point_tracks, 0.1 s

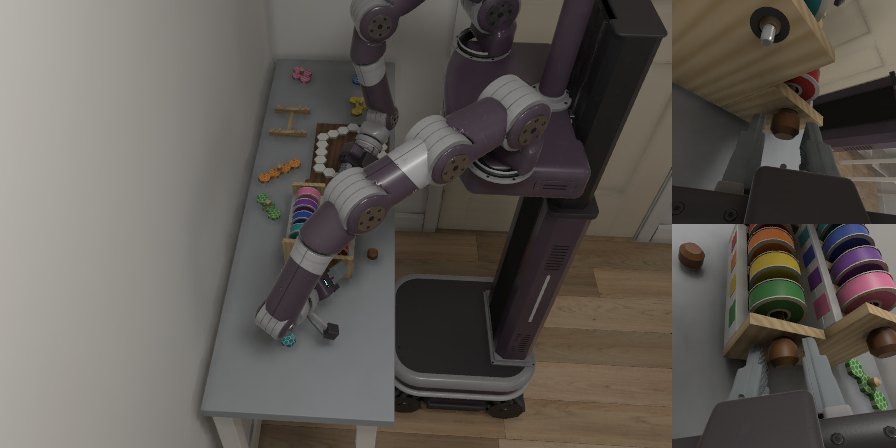R 15 -64 1461, -44 88 -17, -76 -47 -45, 33. L -5 103 1313, 46 -30 84, 72 -42 -55, 33. Base. Camera 1106, 0 -66 -75
0: (363.2, 152.0, 1.482)
1: (349.8, 201.3, 1.473)
2: (332.8, 190.4, 1.449)
10: (304.5, 293.8, 1.212)
11: (342.0, 266.7, 1.298)
12: (323.8, 276.3, 1.327)
base: (0.000, 0.000, 0.000)

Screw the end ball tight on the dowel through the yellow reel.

0: (365.9, 154.0, 1.486)
1: (346.8, 200.2, 1.471)
2: (335.8, 191.1, 1.450)
10: (301.3, 296.3, 1.221)
11: (338.8, 267.4, 1.302)
12: (327.8, 275.4, 1.326)
